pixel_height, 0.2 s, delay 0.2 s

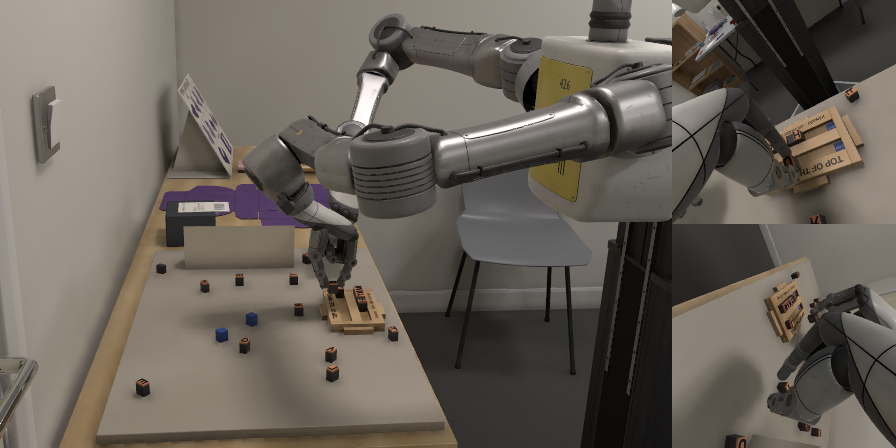R -12 505 1425, -48 87 -14, 28 0 -96, 9, tips 16 33 134, 17 68 136, 7 47 80, -11 43 71. L 8 495 1227, 0 100 0, -96 0 -30, 4, tips 16 -36 135, 17 -65 136, 7 -48 73, -10 -45 65. Base. Camera 577, 1 31 95, 100 -3 0

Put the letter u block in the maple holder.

R311240061497443505500t500500500i500500500m500500500r500500501 L341273074500522499497t500495499i500504499m500500500r500500500 B500500500
